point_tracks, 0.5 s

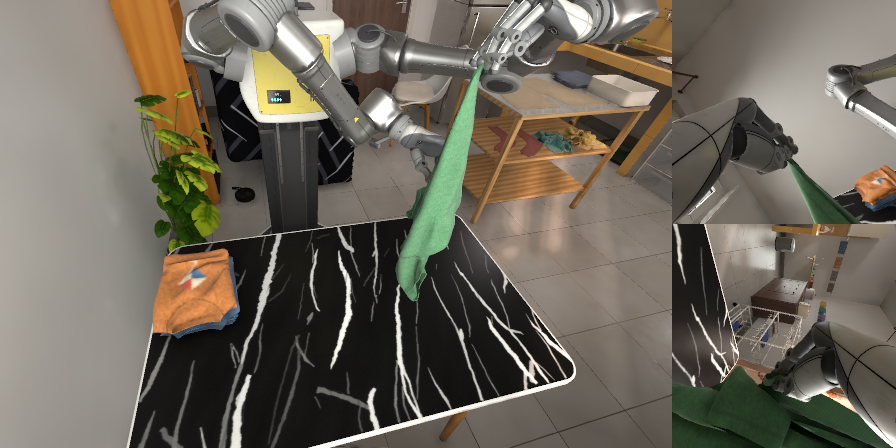R 242 -96 746, 18 94 -28, 97 -13 20, 0, tips 17 42 135, 27 54 136, 6 52 135, -11 52 132. L 238 -257 503, -70 66 29, 64 38 66, 0, tips 20 -55 130, 28 -57 137, 6 -45 132, -11 -51 132. Base. Camera 1461, 4 -74 -67
0: (424.2, 138.4, 0.780)
1: (433.5, 182.8, 0.744)
2: (441.2, 182.0, 0.748)
3: (0.017, 0.042, 0.135)
4: (0.027, 0.054, 0.136)
5: (0.006, 0.052, 0.135)
6: (-0.011, 0.052, 0.132)
10: (551.5, -3.3, 0.468)
11: (486.2, 66.3, 0.510)
12: (482.1, 57.2, 0.497)
13: (0.020, -0.055, 0.130)
14: (0.028, -0.057, 0.137)
15: (0.006, -0.045, 0.132)
16: (-0.011, -0.051, 0.132)
base: (0.000, 0.000, 0.000)

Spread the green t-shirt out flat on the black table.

0: (422.7, 126.2, 0.767)
1: (431.0, 173.1, 0.744)
2: (438.7, 171.9, 0.748)
3: (0.024, 0.090, 0.107)
4: (0.017, 0.027, 0.121)
5: (0.005, 0.038, 0.127)
6: (-0.011, 0.051, 0.132)
10: (557.3, 3.1, 0.458)
11: (491.9, 76.3, 0.504)
12: (487.3, 68.0, 0.491)
13: (0.023, -0.087, 0.110)
14: (0.017, -0.027, 0.120)
15: (0.005, -0.038, 0.128)
16: (-0.011, -0.052, 0.132)
